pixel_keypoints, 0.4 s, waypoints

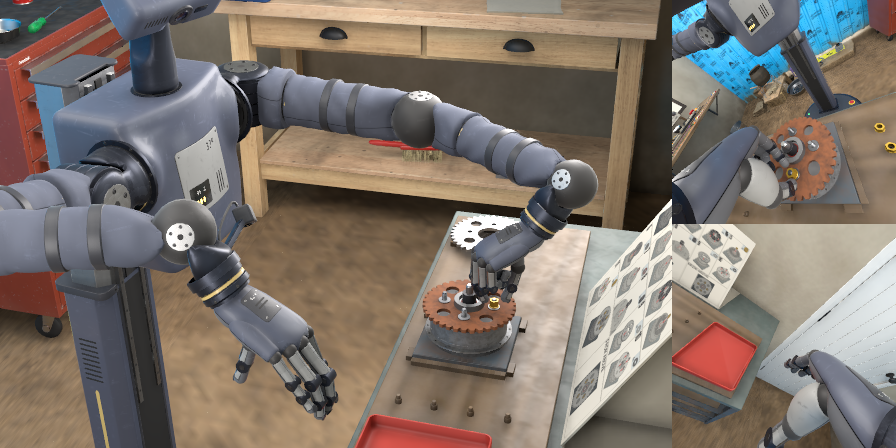R -61 191 1165, 4 88 48, 91 17 -38, 96, tips 15 -12 123, 21 106 124, 4 106 125, -13 107 122, -28 104 102. L 250 112 1562, 3 88 47, 100 -6 5, 9, tips 15 -29 125, 15 -62 125, 7 -43 73, -10 -40 66, -21 -39 59. Base. Camera 1826, -4 -88 -48

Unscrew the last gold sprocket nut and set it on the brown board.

R441611500 L660505500667603500646603503t500501500i500498500m500500500r500500500l499500499 B500500500
